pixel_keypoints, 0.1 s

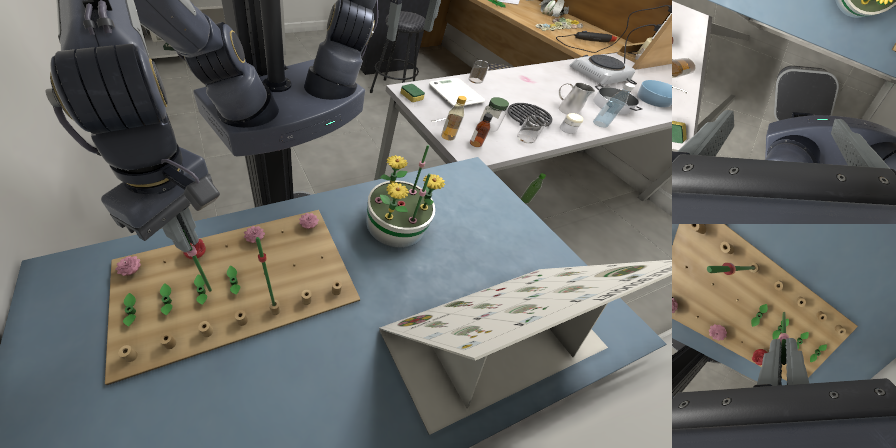R -215 22 465, -6 64 77, -48 65 -58, 5. L 175 -455 763, -6 64 77, -81 42 -41, 110. Camera 632, 6 -64 -76

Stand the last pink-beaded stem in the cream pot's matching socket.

R365395550390485537380498545 L587126500553216500592202500
